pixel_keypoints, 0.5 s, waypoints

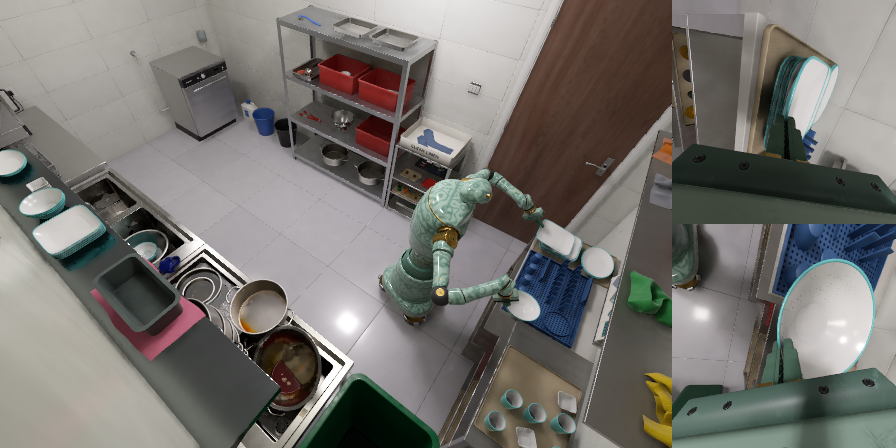R 857 404 1646, 39 60 70, 91 -15 -38, 2. L 1326 13 2106, 62 77 15, 48 -23 -85, 3. Base. Camera 2499, 1 -65 -76

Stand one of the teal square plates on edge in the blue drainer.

R667602500666618498669618501 L698465470712486466710487461 B500500500
